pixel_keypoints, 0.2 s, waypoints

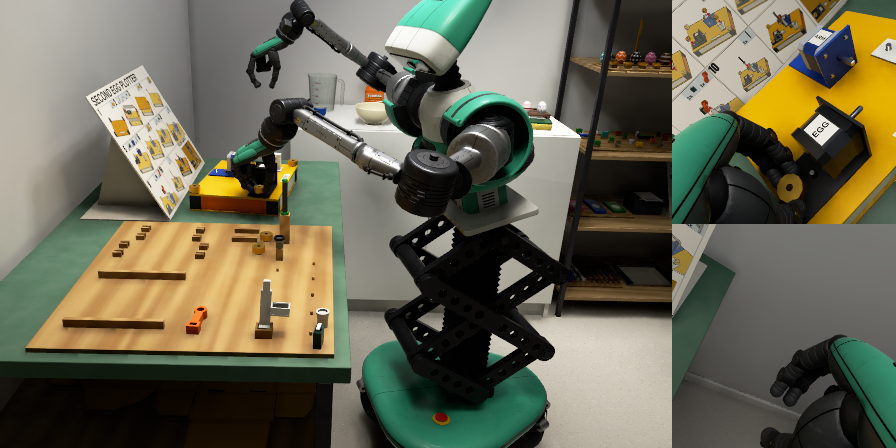R -204 -402 1814, -3 93 38, -98 -10 16, 26, tips 15 26 124, 24 68 125, 7 67 125, -10 40 66, -22 39 59. L -171 -82 1407, 5 86 51, 91 18 -38, 17, tips 15 -30 124, 24 -63 125, 6 -61 124, -10 -41 57, -22 -41 52. Base. Camera 1378, 3 -92 -38

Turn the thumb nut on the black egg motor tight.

R428224500436290500420288500t500500500r500500500l500500500 L415369500426444502417442499t500498500i500500500m500501499r500500500l500500500 B500500500
